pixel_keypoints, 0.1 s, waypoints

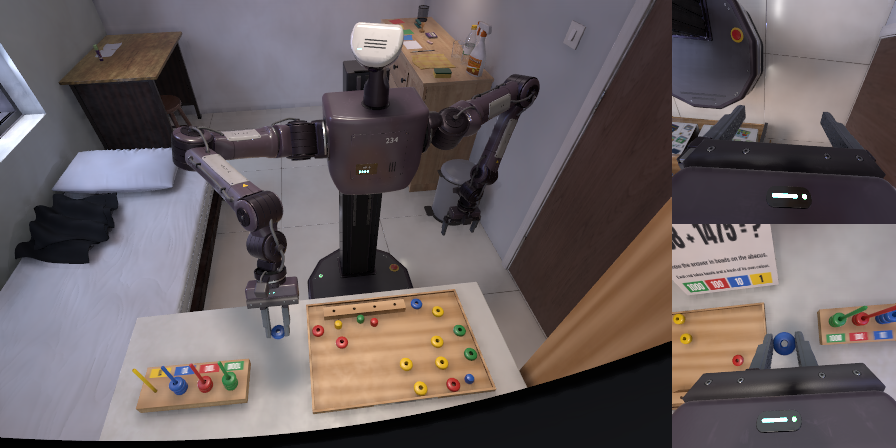R -133 243 807, 7 96 27, -100 9 -5, 31. L 497 27 1440, 1 70 71, 99 -10 8, 110. Base. Camera 1697, -1 -70 -71

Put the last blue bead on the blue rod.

R399589463411662464402665466 L627476500635506500605511500 B500500500
